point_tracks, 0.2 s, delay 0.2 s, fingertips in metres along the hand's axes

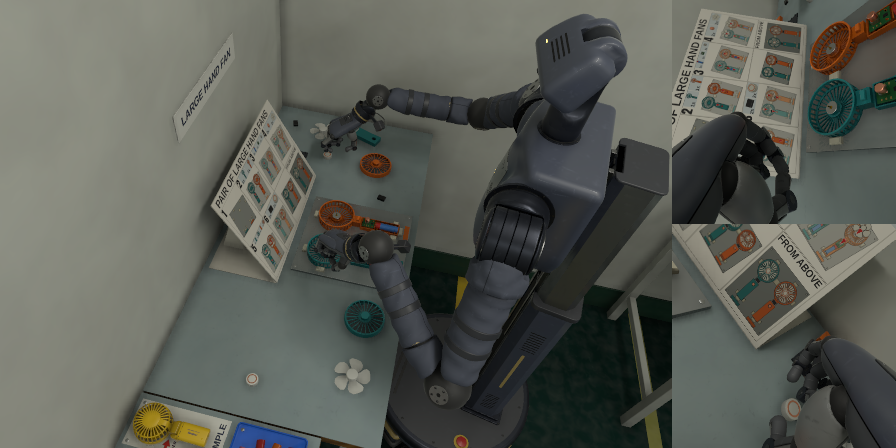R 8 -228 1647, -9 65 76, -98 9 -20, 23, tips 17 20 106, 16 74 108, 6 44 74, -10 40 66, -21 39 59. L -17 96 1268, -39 65 65, 35 76 -55, 0, tips 17 -40 106, 19 -52 107, 7 -44 68, -10 -42 60, -21 -41 55. Base. Camera 1169, 6 -64 -76
0: (341.4, 121.3, 1.556)
1: (344.2, 151.0, 1.651)
2: (330.9, 151.9, 1.643)
3 thumb: (0.017, 0.020, 0.106)
4 index: (0.016, 0.074, 0.108)
5 middle: (0.006, 0.044, 0.074)
6 ring: (-0.010, 0.040, 0.066)
7 little: (-0.021, 0.039, 0.059)
10: (348.1, 230.9, 1.189)
11: (329.4, 265.5, 1.262)
12: (326.6, 259.0, 1.273)
13 thumb: (0.017, -0.040, 0.106)
14 index: (0.019, -0.052, 0.107)
15 middle: (0.007, -0.044, 0.068)
16 ring: (-0.010, -0.042, 0.060)
17 little: (-0.021, -0.041, 0.055)
base: (0.000, 0.000, 0.000)

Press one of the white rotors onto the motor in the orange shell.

0: (332.8, 105.3, 1.609)
1: (336.1, 135.9, 1.701)
2: (323.1, 134.1, 1.701)
3 thumb: (0.016, 0.021, 0.107)
4 index: (0.016, 0.074, 0.107)
10: (348.0, 230.9, 1.190)
11: (329.4, 265.7, 1.262)
12: (326.5, 259.0, 1.273)
13 thumb: (0.017, -0.043, 0.106)
14 index: (0.019, -0.050, 0.106)
